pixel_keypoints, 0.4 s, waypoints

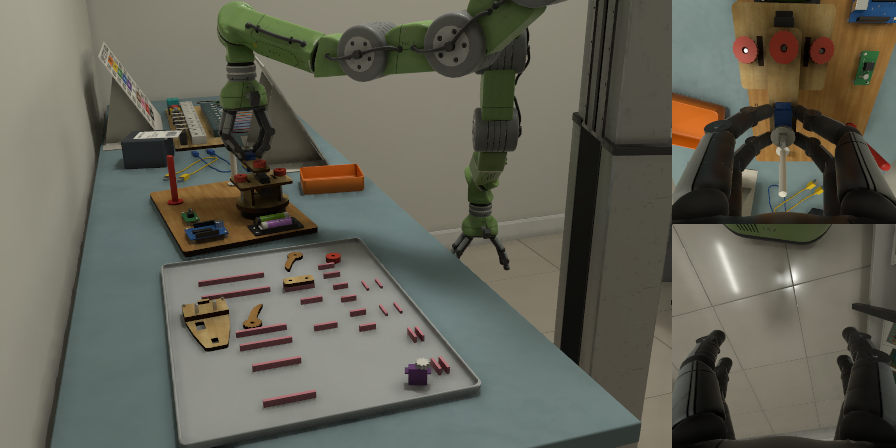R 389 111 1887, 3 93 36, -100 5 -5, 126, tips 18 -74 147, 18 74 147, -18 74 147, -18 -74 147. L -185 -152 1438, 3 94 35, -92 16 -35, 19, tips 18 16 147, 18 -19 147, -18 -18 146, -18 17 147. Base. Camera 1314, -3 -93 -36

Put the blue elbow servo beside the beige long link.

R642498500t500500500i500500500m500500500r500500500 L407288492400378491422374493t500505500i500497500m500494500r500505500 B500500500
